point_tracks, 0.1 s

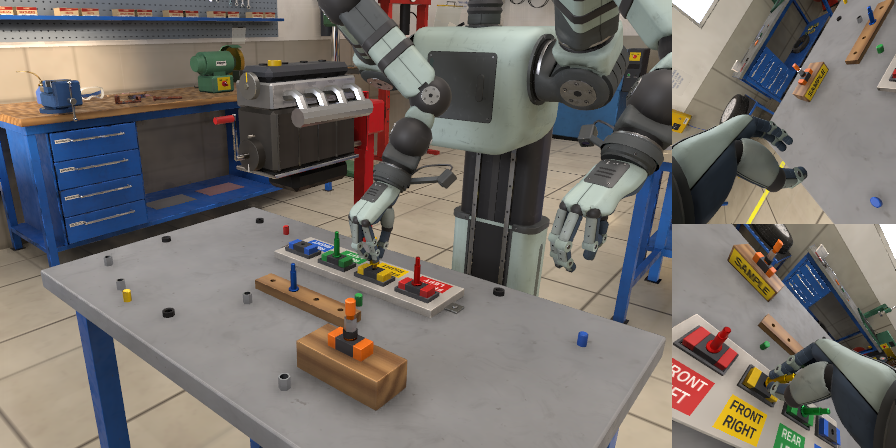R 64 50 904, 5 93 35, -79 25 -56, 3, tips 12 29 104, 19 43 106, 5 46 105, -8 35 50. L 288 38 653, 1 94 34, 84 -19 51, 34, tips 13 -16 104, 20 -62 105, 5 -63 105, -9 -34 55. Base. Camera 411, 0 -94 -34
0: (371.7, 183.4, 0.862)
1: (378.7, 251.3, 0.911)
2: (368.4, 255.2, 0.898)
3: (0.012, 0.029, 0.104)
4: (0.019, 0.043, 0.106)
5: (0.005, 0.046, 0.105)
6: (-0.008, 0.035, 0.050)
10: (592.2, 156.0, 0.612)
11: (590.2, 249.9, 0.667)
12: (562.7, 259.9, 0.639)
13: (0.013, -0.016, 0.104)
14: (0.020, -0.062, 0.105)
15: (0.005, -0.063, 0.105)
16: (-0.009, -0.034, 0.055)
base: (0.000, 0.000, 0.000)

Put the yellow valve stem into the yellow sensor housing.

0: (372.0, 186.0, 0.863)
1: (378.4, 254.0, 0.911)
2: (369.4, 257.4, 0.900)
3: (0.013, 0.035, 0.103)
4: (0.020, 0.044, 0.105)
5: (0.005, 0.044, 0.104)
10: (593.0, 155.9, 0.612)
11: (591.0, 249.8, 0.667)
12: (563.4, 259.8, 0.639)
16: (-0.008, -0.033, 0.055)
